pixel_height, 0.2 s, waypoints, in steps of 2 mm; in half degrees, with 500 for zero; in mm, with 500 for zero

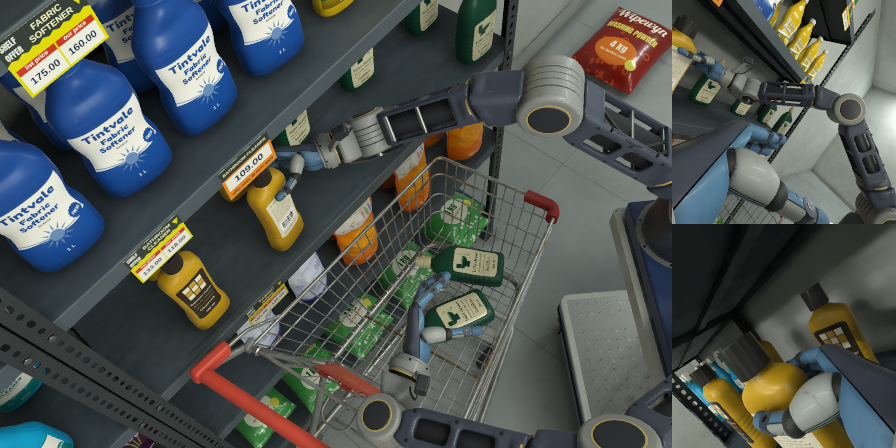R -271 984 632, -53 6 -85, -85 -1 53, 43, tips 12 11 104, 17 66 106, 3 66 105, -11 66 102. L 45 1003 403, 90 2 44, 44 11 -89, 81, tips 12 11 103, 18 -86 105, 3 -90 105, -11 -90 102. Camera 2085, -13 87 48, 99 15 0

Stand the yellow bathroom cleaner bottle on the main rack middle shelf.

R265188550500500500521t500487500i500514500m500513500r500513500 L458302541t500499500i500496498m500500500r500501500
